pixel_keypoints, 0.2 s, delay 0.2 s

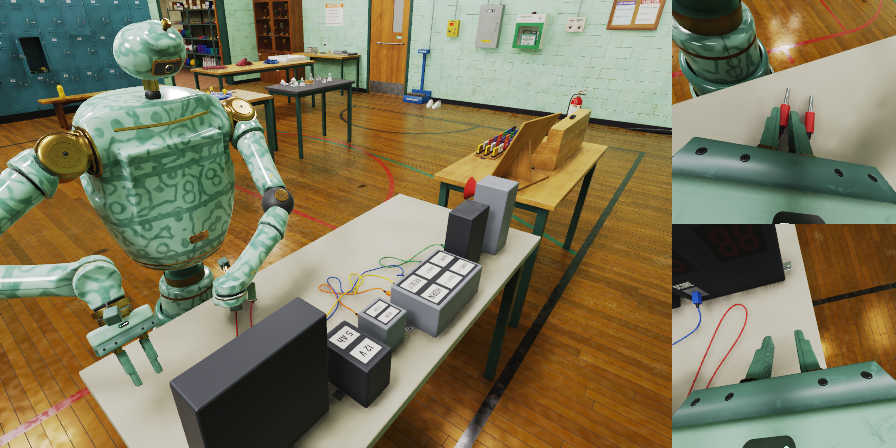R -370 292 764, 44 90 7, -66 37 -66, 30. L -288 215 1154, -15 26 95, 98 -11 18, 12. Base. Camera 754, -1 -88 -47

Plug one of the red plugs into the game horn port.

R283640500 L420572498417581493411584491 B500500500
